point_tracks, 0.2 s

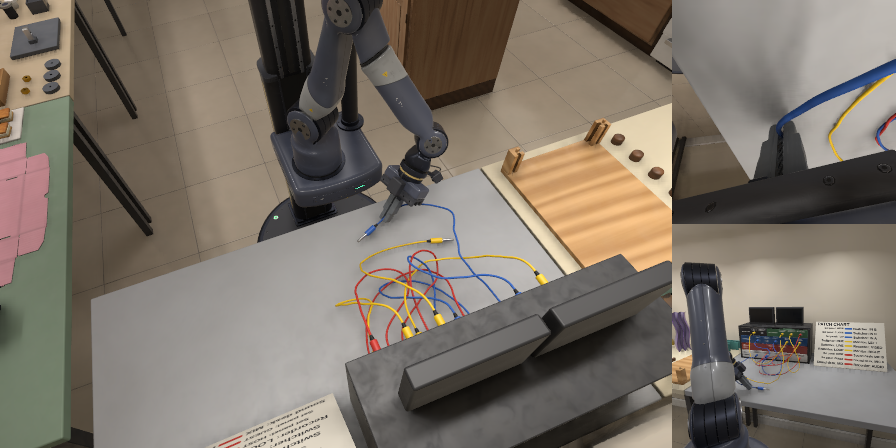R 129 -20 1058, -40 78 49, 61 62 -49, 3. Base. Camera 886, -6 -58 -82
0: (408.1, 176.1, 1.000)
1: (382.3, 212.3, 1.064)
2: (388.4, 217.9, 1.053)
base: (0.000, 0.000, 0.000)

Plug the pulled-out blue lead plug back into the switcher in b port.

0: (409.8, 176.7, 1.008)
1: (384.6, 213.0, 1.072)
2: (389.8, 217.8, 1.062)
